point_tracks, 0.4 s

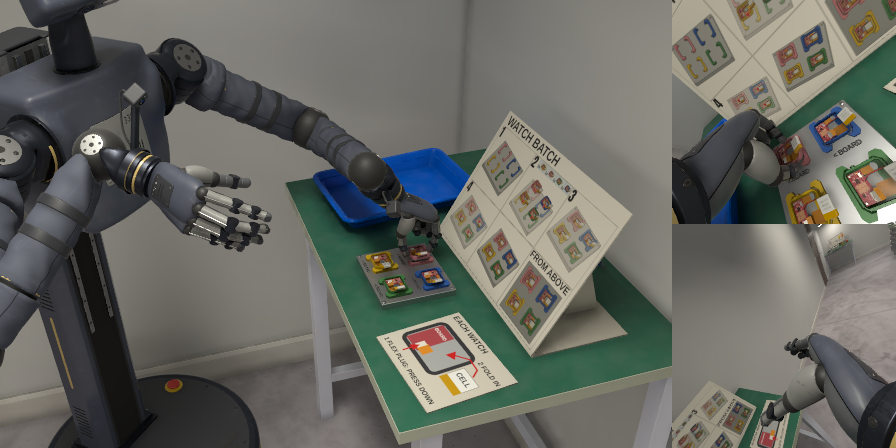R -115 -32 1049, 90 14 41, 31 47 -83, 96, tips 15 -12 123, 21 106 124, 4 106 125, -13 107 122, -28 104 102. L 168 51 1561, 3 82 57, -96 17 -20, 22, tips 15 -21 125, 15 -71 126, 7 -45 63, -10 -43 57, -22 -42 52. Base. Camera 933, -4 -84 -54
0: (163.9, 185.4, 0.999)
1: (242.1, 181.8, 1.097)
2: (260.4, 219.4, 1.001)
3: (0.015, -0.012, 0.123)
4: (0.021, 0.106, 0.124)
5: (0.004, 0.106, 0.125)
6: (-0.013, 0.107, 0.122)
7: (-0.028, 0.104, 0.102)
10: (419.9, 198.5, 1.493)
11: (408.0, 249.8, 1.557)
12: (427.3, 246.2, 1.565)
13: (0.015, -0.021, 0.125)
14: (0.015, -0.071, 0.126)
15: (0.007, -0.045, 0.063)
16: (-0.010, -0.043, 0.057)
17: (-0.022, -0.042, 0.052)
base: (0.000, 0.000, 0.000)

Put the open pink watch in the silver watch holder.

10: (418.2, 198.0, 1.499)
11: (410.3, 248.1, 1.566)
12: (422.5, 245.7, 1.571)
13: (0.015, -0.030, 0.123)
14: (0.016, -0.062, 0.124)
15: (0.007, -0.045, 0.064)
17: (-0.021, -0.041, 0.051)
